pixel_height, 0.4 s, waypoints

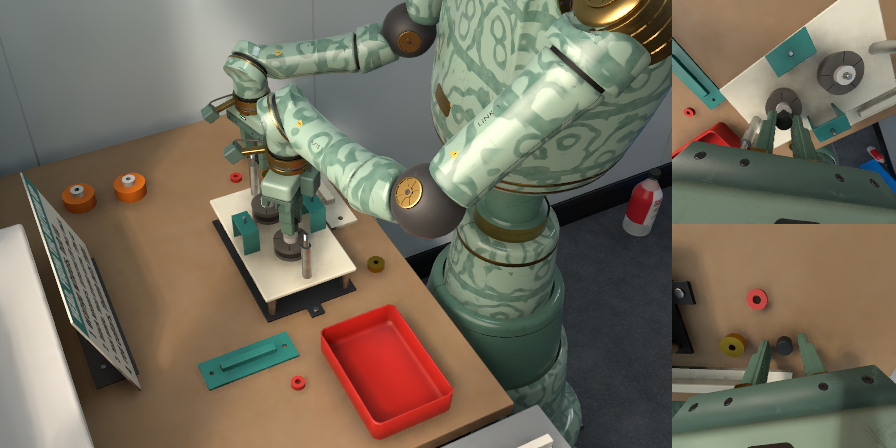R -154 1047 1282, 0 100 0, -67 0 74, 38. L -71 936 983, 0 100 0, 34 0 94, 21. Base. Camera 1059, 0 69 72, 100 0 0

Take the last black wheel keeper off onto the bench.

R256157009500500500500 L367255078500508500479 B500500500
